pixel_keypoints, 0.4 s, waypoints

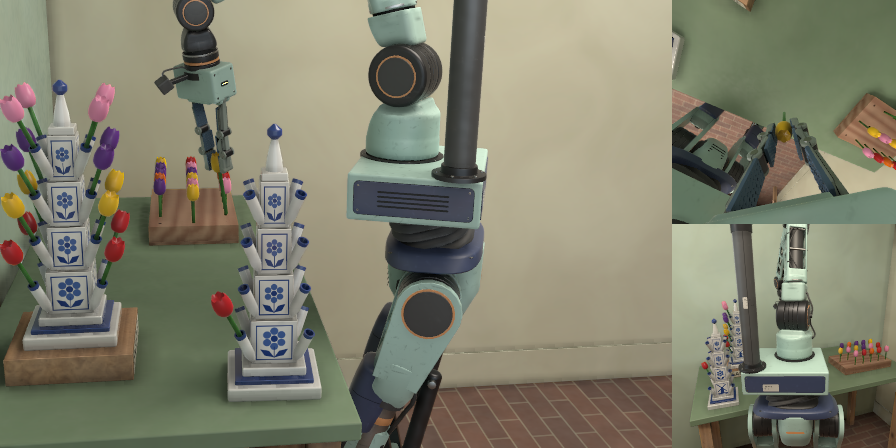R -220 -120 1675, 9 89 44, -81 -19 56, 24. Base. Camera 643, 3 -96 -29

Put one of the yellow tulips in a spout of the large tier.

R360319398380417409372414402
